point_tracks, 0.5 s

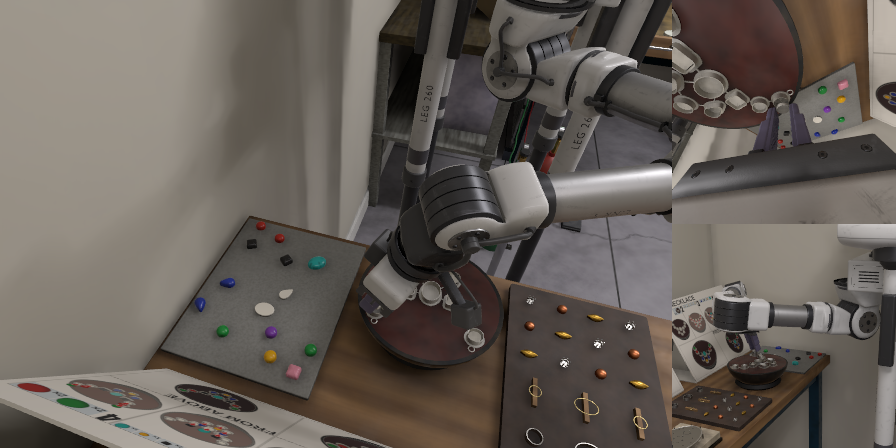R 53 100 591, -28 51 81, -62 55 -56, 17. Camera 590, 1 -71 -71
0: (411.5, 256.7, 0.494)
1: (381.4, 287.9, 0.602)
2: (366.0, 305.6, 0.581)

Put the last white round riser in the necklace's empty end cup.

0: (412.4, 259.7, 0.498)
1: (382.0, 290.8, 0.605)
2: (367.9, 307.1, 0.585)
